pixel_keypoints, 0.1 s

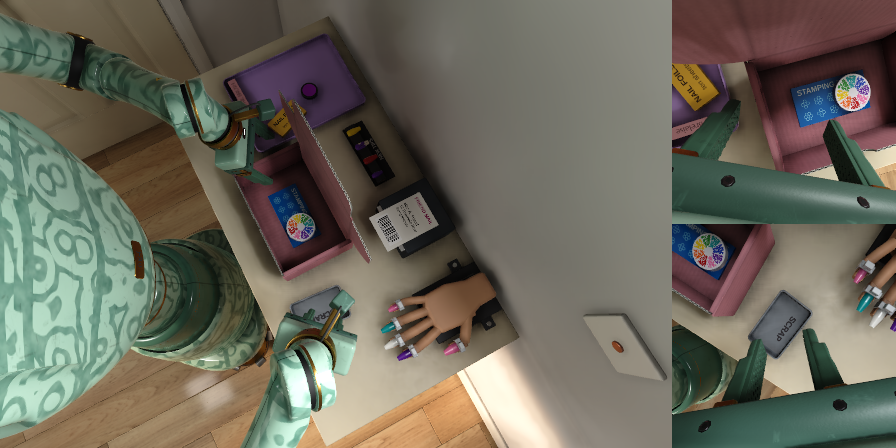R -20 161 715, 10 -11 99, 95 30 -6, 37. L -132 -126 816, 39 20 90, 0 98 -22, 82. Base. Camera 897, 0 -21 -98

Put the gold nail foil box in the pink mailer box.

R476686500471635500503651500 L383315518414405512429329513 B500500500
